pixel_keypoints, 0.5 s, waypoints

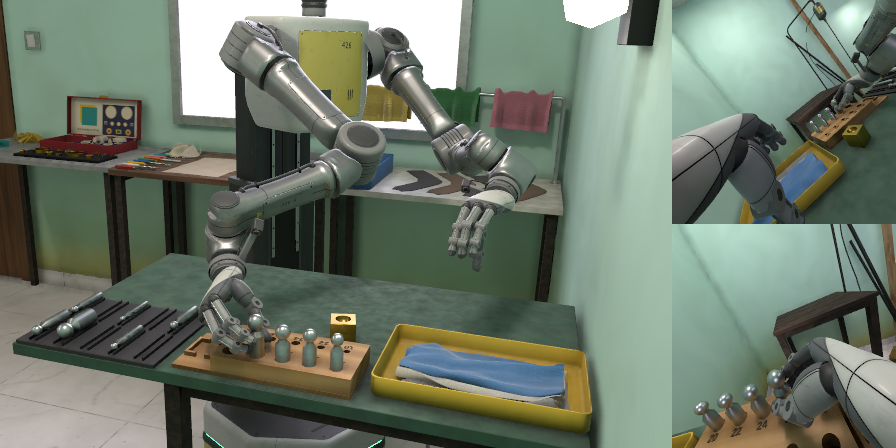R -125 178 1027, 65 67 -36, -60 16 -79, 21, tips 16 34 134, 25 70 135, 6 72 135, -11 47 60. L 234 58 1172, -28 95 -17, 43 28 86, 93, tips 10 4 133, 25 -106 136, 6 -106 136, -11 -107 132. Base. Camera 1303, 2 -96 -28

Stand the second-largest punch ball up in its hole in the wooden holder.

R376587500432659506408674494t498489500i500509500m500510500r500499504 L644453500636557502620534498t500500500m500500500r500500500 B500500500
